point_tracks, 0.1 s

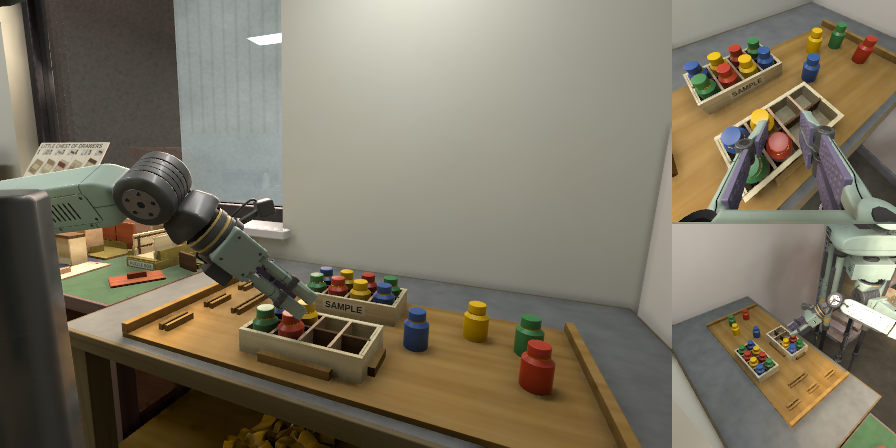R -65 110 538, 63 62 46, 48 16 -86, 40. Base. Camera 310, 2 -99 -17
0: (232.9, 248.3, 0.482)
1: (285.7, 288.0, 0.564)
2: (300.2, 301.2, 0.512)
base: (0.000, 0.000, 0.000)

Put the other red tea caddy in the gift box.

0: (257.9, 241.2, 0.473)
1: (307.2, 281.4, 0.559)
2: (327.6, 296.6, 0.496)
